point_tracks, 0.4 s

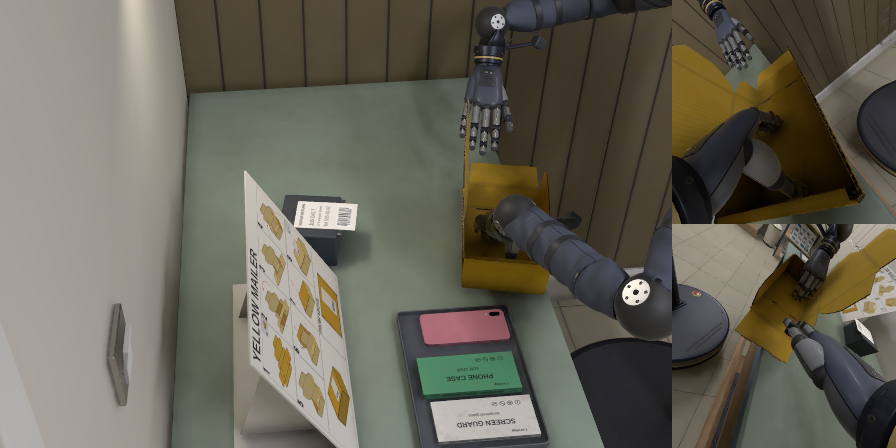R 326 -201 2004, 1 76 65, -15 65 -75, 30, tips 56 104 74, 27 143 97, 4 153 102, -17 145 98, -40 123 85. L 312 62 1759, 0 74 67, 0 67 -74, 96, tips 16 10 122, 21 -105 124, 4 -107 125, -12 -107 122, -28 -105 102. Base. Camera 2017, -1 -76 -65
0: (493.2, 80.7, 1.926)
1: (487.9, 122.2, 2.023)
2: (487.2, 135.5, 1.986)
3: (0.056, 0.104, 0.074)
4: (0.027, 0.143, 0.097)
5: (0.004, 0.153, 0.102)
6: (-0.017, 0.145, 0.098)
7: (-0.040, 0.123, 0.085)
10: (509.3, 207.9, 1.678)
11: (505.8, 278.3, 1.716)
12: (497.3, 235.2, 1.802)
13: (0.016, 0.010, 0.122)
14: (0.021, -0.105, 0.124)
15: (0.004, -0.107, 0.125)
16: (-0.012, -0.107, 0.122)
17: (-0.028, -0.105, 0.102)
base: (0.000, 0.000, 0.000)

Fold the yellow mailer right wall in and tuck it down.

0: (473.4, 93.9, 1.945)
1: (468.2, 134.4, 2.042)
2: (469.2, 147.9, 2.005)
3: (0.055, 0.104, 0.074)
4: (0.027, 0.143, 0.096)
6: (-0.018, 0.145, 0.098)
10: (509.4, 210.1, 1.676)
11: (506.2, 280.7, 1.712)
12: (497.7, 238.0, 1.798)
13: (0.016, 0.008, 0.123)
15: (0.004, -0.105, 0.125)
